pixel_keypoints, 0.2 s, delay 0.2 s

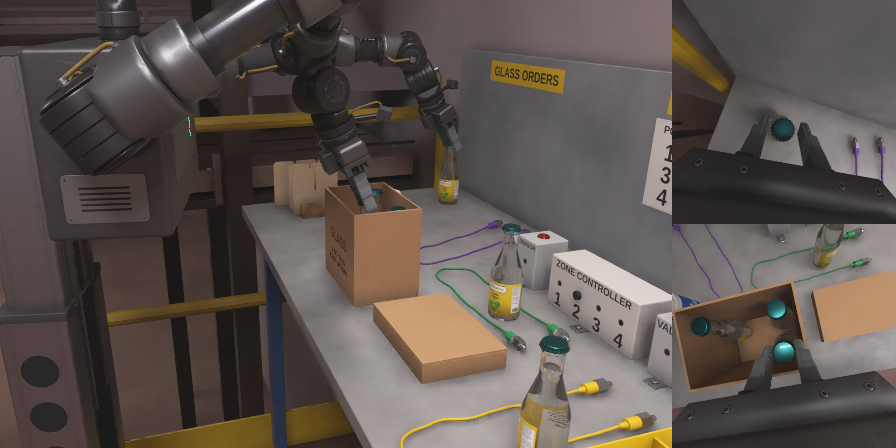R 52 -41 1070, 37 84 41, 29 31 -90, 30. L 310 -214 1635, 46 75 47, 40 30 -87, 40. Base. Camera 504, 0 -94 -33

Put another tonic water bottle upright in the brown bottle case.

R503390506526477493529483518 L597324500615381510611379489 B500500500
